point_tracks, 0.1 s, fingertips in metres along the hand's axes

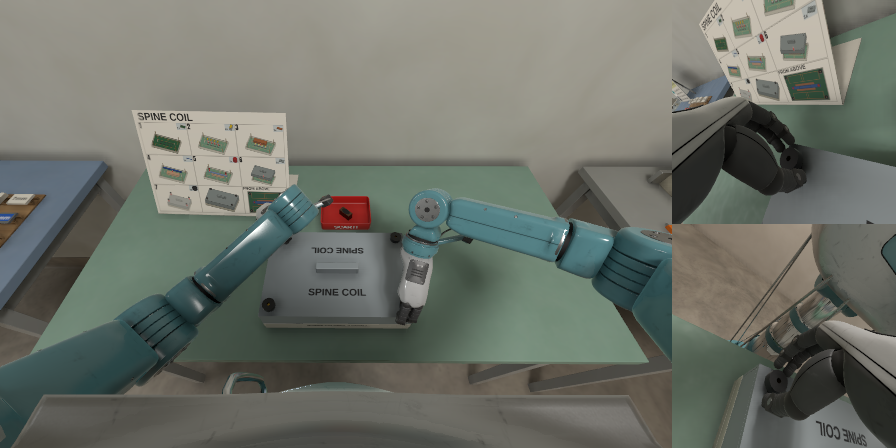R 150 170 575, -1 60 80, -32 76 -57, 34, tips 15 23 124, 24 71 125, 6 71 125. L -144 27 681, 1 59 81, 77 51 -38, 34, tips 15 -23 125, 24 -71 126, 7 -72 125. Base. Head 0 53. Camera 668, 0 -60 -80
0: (420.1, 278.6, 0.479)
1: (407.5, 291.3, 0.590)
2: (403.3, 314.8, 0.560)
3 thumb: (0.015, 0.023, 0.124)
4 index: (0.024, 0.071, 0.125)
5 middle: (0.006, 0.071, 0.125)
10: (268.1, 202.6, 0.584)
11: (285.3, 239.3, 0.671)
12: (270.8, 228.1, 0.691)
13 thumb: (0.015, -0.023, 0.125)
14 index: (0.024, -0.071, 0.126)
15 middle: (0.007, -0.072, 0.125)
base: (0.000, 0.000, 0.000)
head: (0.001, 0.931)

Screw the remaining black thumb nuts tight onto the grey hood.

0: (419.7, 278.9, 0.479)
1: (407.4, 291.7, 0.590)
2: (403.9, 315.3, 0.560)
10: (268.3, 202.8, 0.584)
11: (285.3, 239.7, 0.670)
12: (270.3, 228.9, 0.690)
